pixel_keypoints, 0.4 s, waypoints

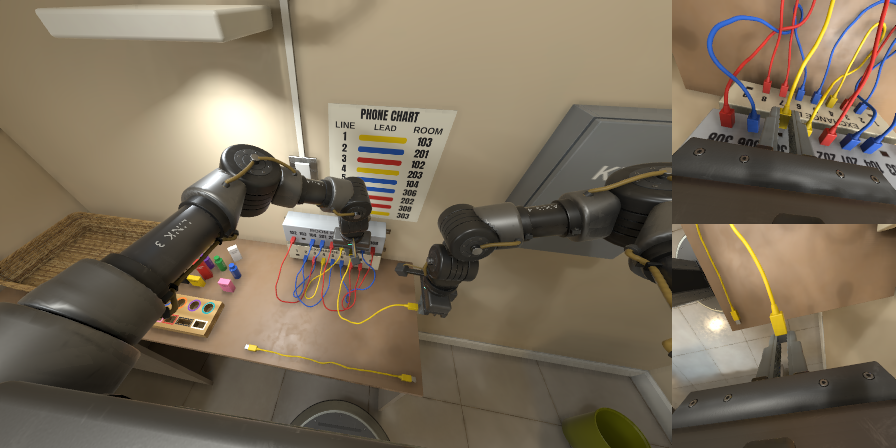R 232 222 599, 0 70 72, 17 -71 69, 10. L 52 97 767, 4 53 85, -99 -12 12, 14. Base. Camera 1569, 0 -70 -72

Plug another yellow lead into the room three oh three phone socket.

R600588500586627506585617494 L516507523512533519518534521 B500500500
